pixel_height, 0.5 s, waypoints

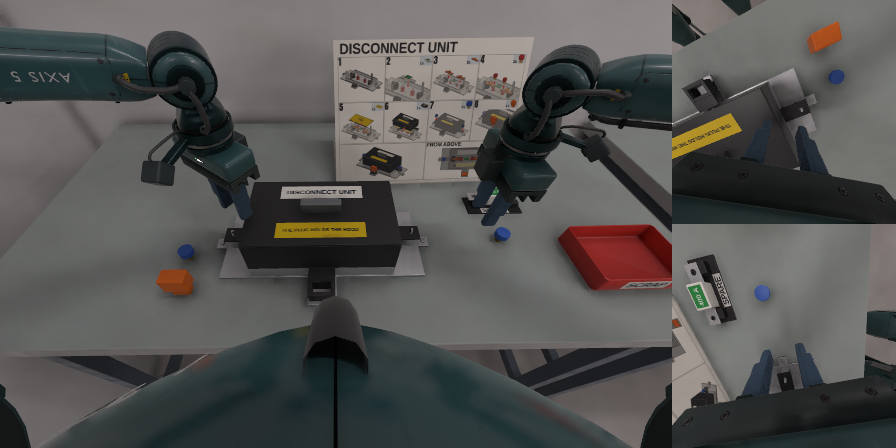R 251 347 323, 0 100 0, 4 0 -100, 32. L -165 334 320, -1 100 1, -81 -1 58, 34. Base. Head 0 50. Camera 458, 0 77 64, 100 0 0

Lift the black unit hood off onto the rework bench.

R481208115500503500500 L308188145500592501500 B500500500
